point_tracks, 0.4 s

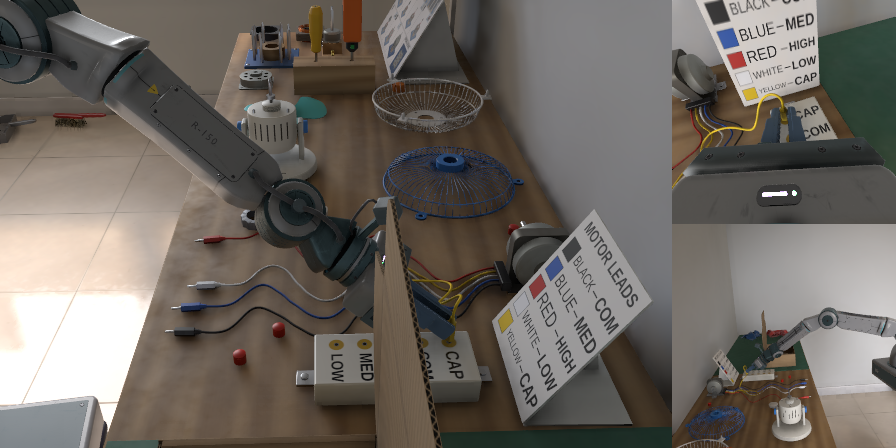R 127 117 786, 81 57 14, -23 53 -82, 10. Camera 589, -1 -84 -54
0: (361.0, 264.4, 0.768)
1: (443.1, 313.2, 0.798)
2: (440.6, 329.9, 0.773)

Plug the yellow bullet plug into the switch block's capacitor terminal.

0: (360.7, 276.9, 0.777)
1: (441.1, 328.1, 0.803)
2: (439.3, 339.2, 0.787)
